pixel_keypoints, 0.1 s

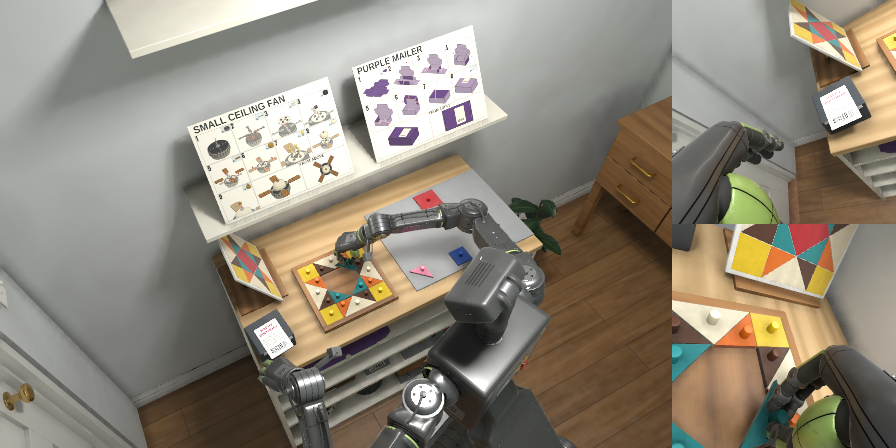R 39 126 1826, 6 62 78, -97 -14 18, 6, tips 15 35 124, 24 55 125, 6 57 125, -10 42 58, -21 41 53. L -113 391 1324, 6 61 79, 72 52 -46, 96, tips 15 12 123, 21 -106 124, 4 -106 125, -13 -107 122, -28 -104 102. Base. Camera 2400, -5 -62 -79

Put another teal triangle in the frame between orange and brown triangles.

R510522500513555500509553499t501506498i499497499m500498499r500499501l500500500 L446706500 B500500500
